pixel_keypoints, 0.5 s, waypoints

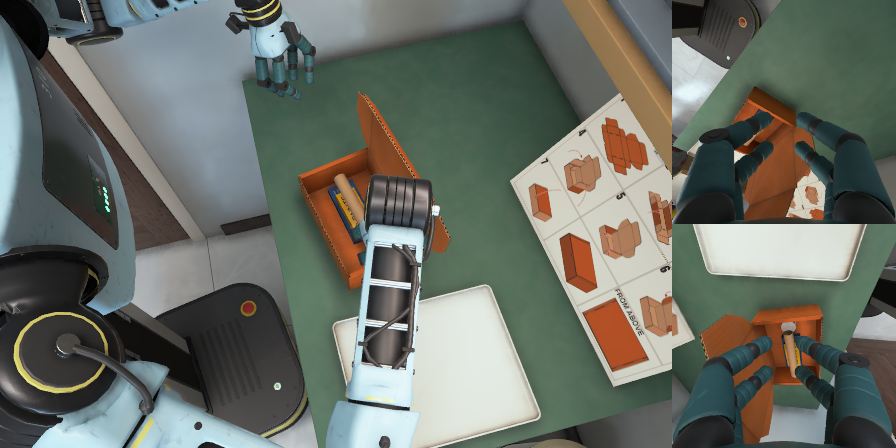R 81 26 761, 6 20 98, -95 31 -1, 24, tips 19 -20 131, 19 20 130, -19 20 131, -19 -21 130. L -74 -249 881, 27 57 78, 49 -77 39, 24, tips 19 20 131, 19 -20 131, -19 -20 131, -19 20 131. Base. Camera 901, -4 -43 -90

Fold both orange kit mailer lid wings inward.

R628492442623495455592513454t500500500i500500500m500500500r500500500 L492186474525272463501292479t500500500i500500500m500500500r500500500 B500500500
